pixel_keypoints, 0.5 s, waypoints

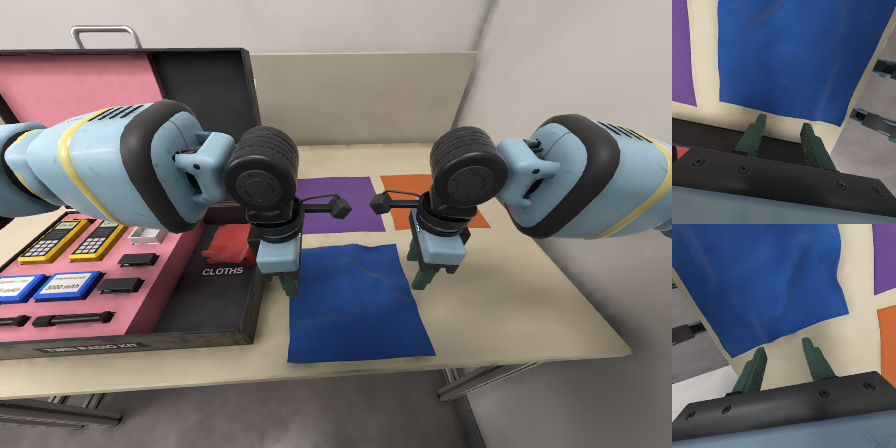R 145 81 404, -1 71 71, 8 -71 70, 50. L -74 88 388, 1 70 71, 6 71 -70, 48. Base. Head 0 45. Camera 419, 0 -71 -71

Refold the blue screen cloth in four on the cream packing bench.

R597489522582584520571536517 L446495532457592528459543524 B500500500
